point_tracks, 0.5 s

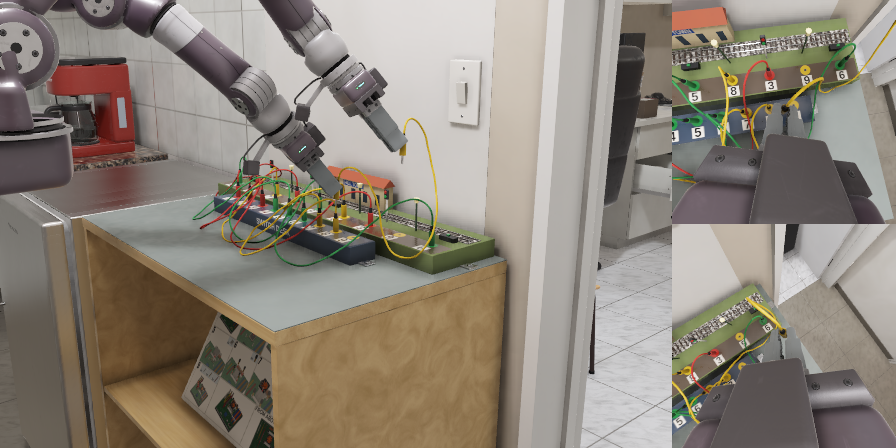R 96 -134 1146, 63 75 18, 19 7 -98, 10. L -10 -69 1276, 58 67 46, 34 32 -89, 10. Base. Camera 408, -1 -96 -27
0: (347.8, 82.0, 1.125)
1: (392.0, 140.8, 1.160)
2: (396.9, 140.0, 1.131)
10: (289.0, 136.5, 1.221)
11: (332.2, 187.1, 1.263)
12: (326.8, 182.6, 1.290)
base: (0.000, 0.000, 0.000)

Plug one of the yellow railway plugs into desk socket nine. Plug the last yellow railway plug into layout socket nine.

0: (360.0, 86.9, 1.141)
1: (407.6, 139.4, 1.180)
2: (409.6, 141.4, 1.161)
10: (300.8, 164.7, 1.227)
11: (345.6, 211.5, 1.270)
12: (341.5, 208.8, 1.288)
